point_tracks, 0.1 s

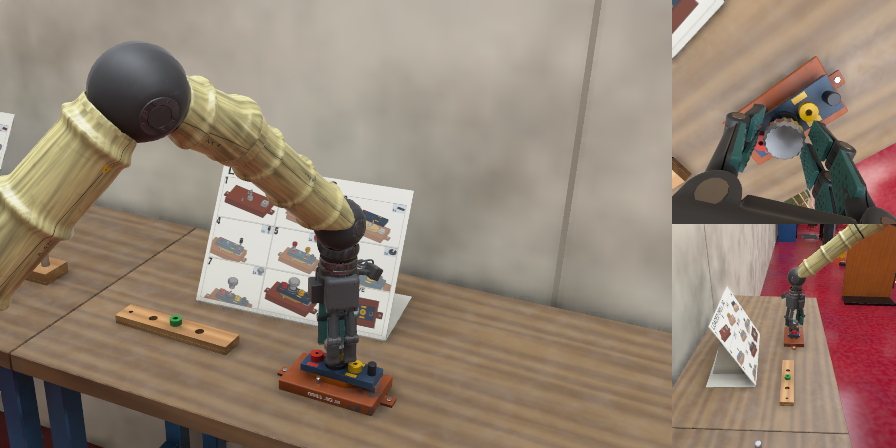R 1 209 1439, -2 91 41, 24 40 -88, 54. Base. Camera 875, 2 -91 -41
0: (337.0, 282.2, 1.390)
1: (330.6, 331.7, 1.472)
2: (341.0, 354.4, 1.406)
base: (0.000, 0.000, 0.000)

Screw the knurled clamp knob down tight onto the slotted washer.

0: (336.7, 282.1, 1.390)
1: (330.0, 331.7, 1.472)
2: (340.9, 354.3, 1.407)
